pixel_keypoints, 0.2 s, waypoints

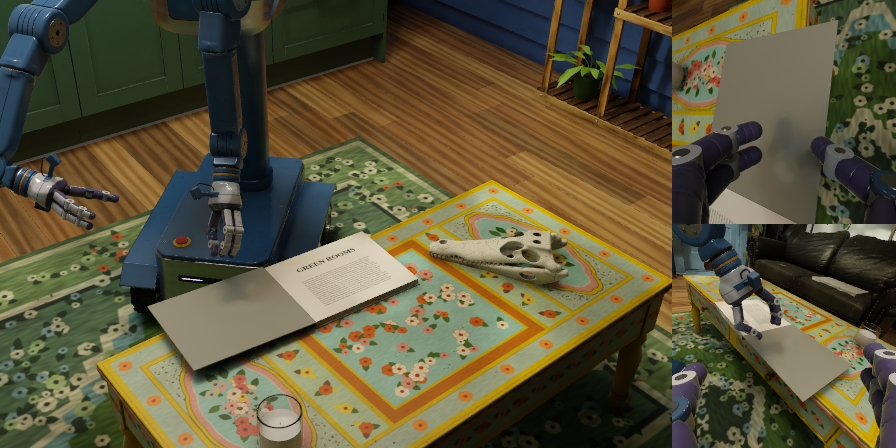R -495 -33 1751, 94 33 3, -9 32 -94, 126, tips 0 -75 146, 12 74 147, -12 74 147. L -248 56 1807, -6 100 -7, -57 3 82, 40, tips 0 31 146, 12 -26 147, -12 -26 147. Camera 1181, 1 -83 -56

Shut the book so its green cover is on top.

R211447500t500500500i500500500m500500500 L372474505357554496366553499t500490497i500507498m500507498
